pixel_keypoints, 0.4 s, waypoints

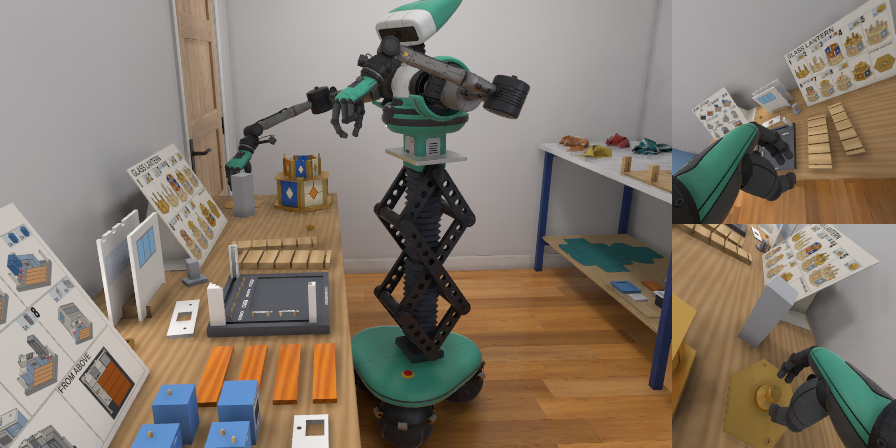R -343 -130 1972, 2 96 29, -49 26 -83, 38, tips 15 20 124, 23 73 126, 6 73 125, -10 40 66, -21 39 59. L 33 -231 1356, 3 95 30, 90 -15 40, 17, tips 15 -31 125, 24 -63 125, 6 -63 125, -10 -40 66, -22 -39 59. Base. Camera 513, -2 -96 -30

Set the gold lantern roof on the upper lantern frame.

R404405503412450505400456501t500499500i500500500m500500500r501500500l499500500 L511288500520361501505362499t500500500i500500500r500500500l500500500 B500500500
